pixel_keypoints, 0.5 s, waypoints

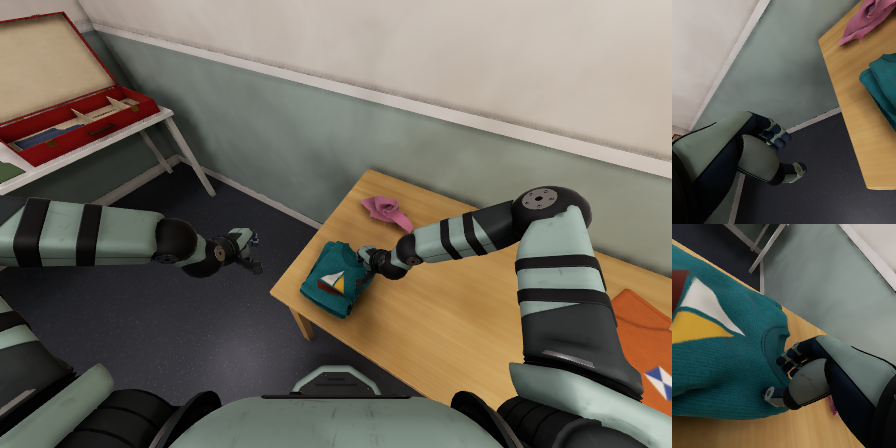R 92 137 730, 0 61 79, -35 -74 57, 34, tips 13 16 105, 18 63 106, 3 63 105, -10 63 102. L -226 74 602, 0 54 84, -1 84 -54, 34, tips 13 -16 104, 17 -63 105, 3 -63 105, -10 -63 102. Base. Head 0 52. Camera 733, 0 -61 -79

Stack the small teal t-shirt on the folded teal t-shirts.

R531535513530576507522551515t500499500i500500500m500501500r500500500 L399505500t500500500i500499501m500500500r500500500 B500500500
